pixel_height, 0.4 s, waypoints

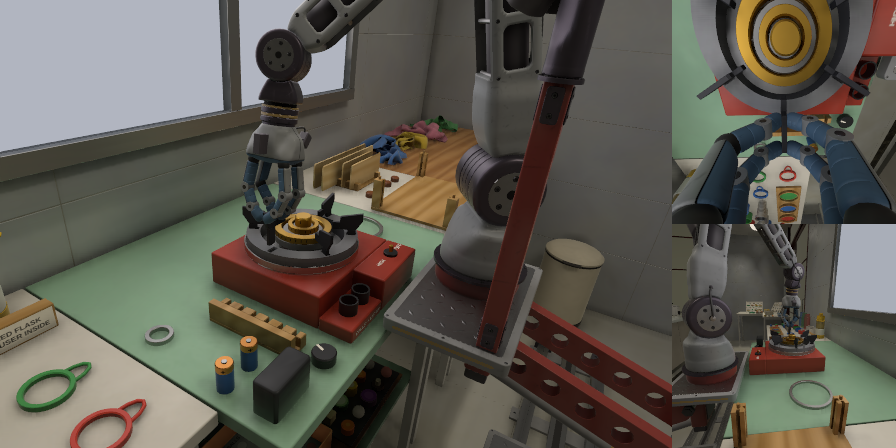R -92 312 686, -6 99 -16, 87 -2 -50, 0, tips 19 -7 146, 18 9 146, -18 8 146, -18 -8 146. Base. Camera 486, 3 43 90, 100 -6 0

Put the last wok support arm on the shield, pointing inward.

R272218162500499500500t500515492i500477487m500475487r500524486 B500500500
